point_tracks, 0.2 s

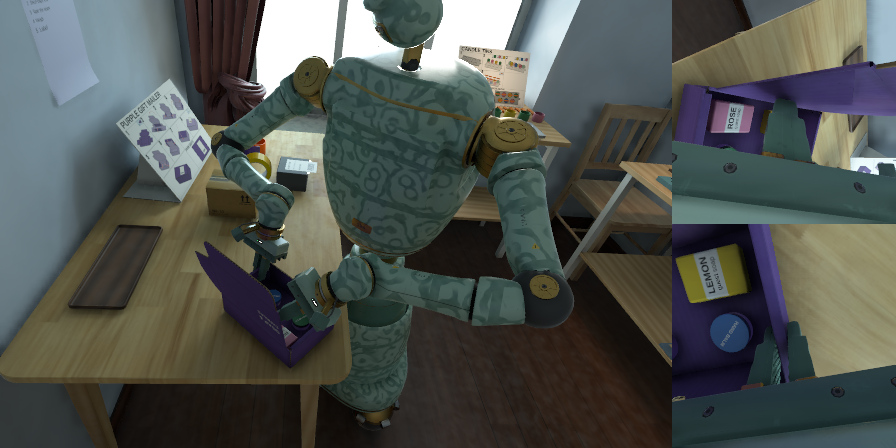R -200 130 980, -27 87 42, -77 -45 44, 9. L -117 190 775, -79 45 40, -52 -85 -7, 0. Base. Camera 1516, 11 -78 -61
0: (267.1, 233.4, 0.930)
1: (262.0, 275.7, 0.974)
2: (254.4, 270.0, 0.987)
10: (323.6, 293.2, 0.727)
11: (275.4, 311.3, 0.774)
12: (280.6, 319.4, 0.776)
base: (0.000, 0.000, 0.000)

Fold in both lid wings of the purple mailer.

0: (267.2, 234.2, 0.931)
1: (261.2, 275.5, 0.977)
2: (255.9, 271.6, 0.986)
10: (322.2, 294.9, 0.724)
11: (273.9, 312.9, 0.771)
12: (279.1, 321.1, 0.772)
